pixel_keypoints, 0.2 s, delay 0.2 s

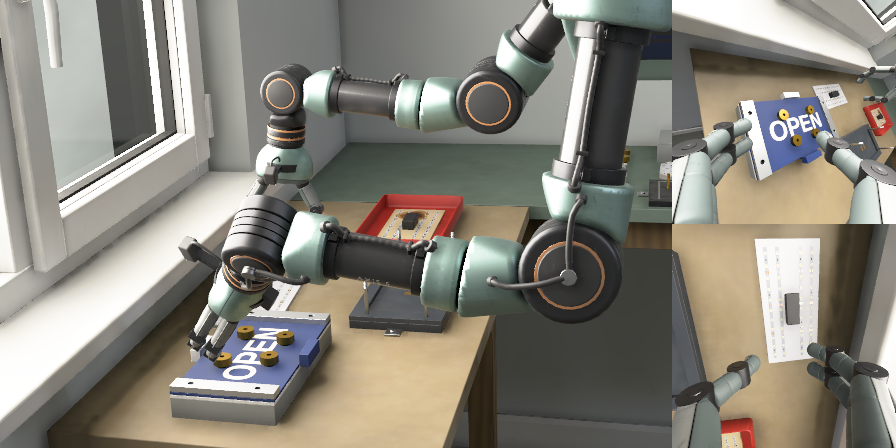R -88 13 1795, -6 94 34, -98 -13 17, 51, tips 0 -35 145, 12 33 147, -12 33 146. L -132 114 1368, -23 42 88, 51 -71 48, 70, tips 0 44 146, 12 -43 146, -12 -43 147. Base. Camera 664, -5 -95 -31

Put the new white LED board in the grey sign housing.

R425416476442530477402521476t500500500i500500500m500500500 L408583500413596500370682499t500500500i500500500m500500500 B500500500
